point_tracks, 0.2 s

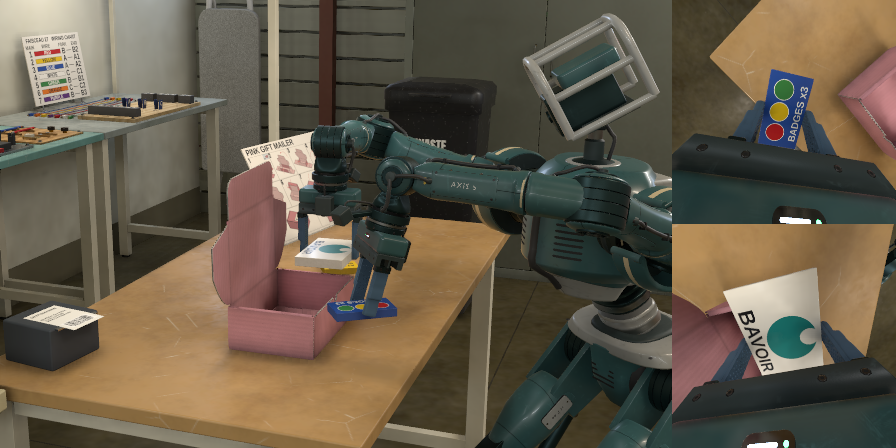R -12 50 1858, -1 97 24, 96 8 -28, 92. L 44 124 1538, -26 95 17, -28 -25 93, 53. Base. Camera 660, 1 -97 -25
0: (329.2, 187.9, 1.829)
1: (301.0, 246.5, 1.874)
2: (356.6, 251.8, 1.842)
10: (383.0, 229.2, 1.517)
11: (356.0, 293.8, 1.572)
12: (370.3, 308.5, 1.504)
base: (0.000, 0.000, 0.000)

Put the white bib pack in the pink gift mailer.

0: (324.0, 199.6, 1.783)
1: (297.3, 259.7, 1.825)
2: (349.2, 265.0, 1.797)
10: (383.1, 229.1, 1.517)
11: (357.0, 294.7, 1.567)
12: (369.3, 307.4, 1.509)
